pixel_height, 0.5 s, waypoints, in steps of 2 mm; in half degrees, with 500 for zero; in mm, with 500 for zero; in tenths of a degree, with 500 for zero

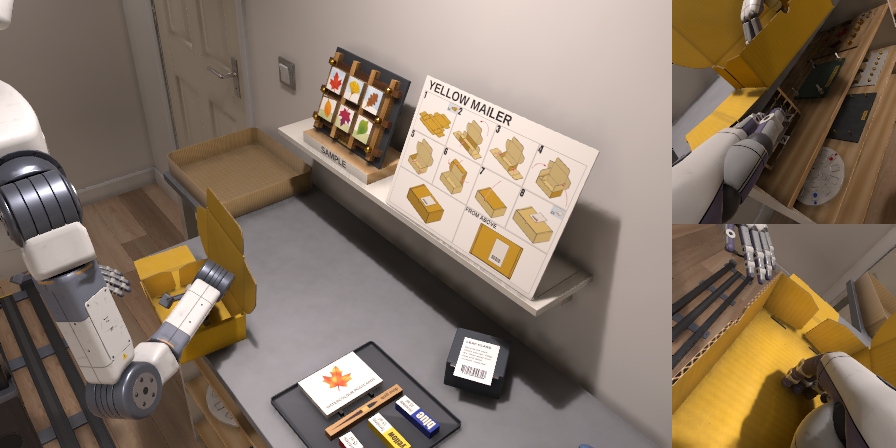R -329 1062 1103, 0 100 2, -50 -1 87, 80, tips 15 -1 124, 21 94 126, 4 94 125, -13 95 121, -28 95 107. L -645 1116 1223, 18 98 -1, -98 18 4, 30, tips 55 -104 74, 27 -144 97, 4 -153 102, -18 -145 97, -40 -123 85. Base. Camera 1899, 0 58 81, 100 1 0

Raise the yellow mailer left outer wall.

R202323412498499500485t496504501i500500500m501496501r500500500l500501500 L112301388500500500501t501500500i500499499m500500500r500500500l500499499 B500500500
